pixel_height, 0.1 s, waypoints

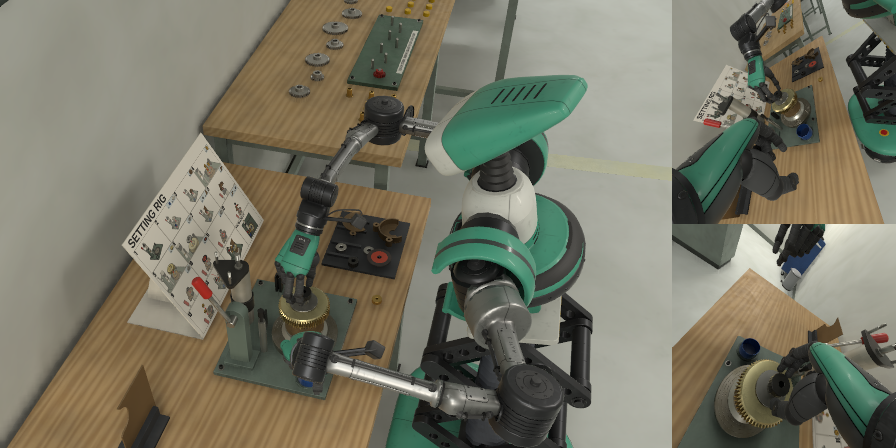R -61 1160 1062, 0 100 0, -45 0 -89, 39, tips 14 19 124, 24 74 126, 6 73 125, -10 41 60, -22 41 55. L -30 1090 788, 0 100 0, 17 0 -99, 22, tips 15 -21 124, 15 -72 125, 6 -43 74, -10 -40 66, -21 -39 60. Base. Camera 1321, 1 67 74, 100 -1 0

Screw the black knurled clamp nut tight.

R302290161500447499499t501502500i499498500m500499500r500499504l500499504 L314375231500500500499t500500500i500500500m500500500r500499500l500500500 B500500500
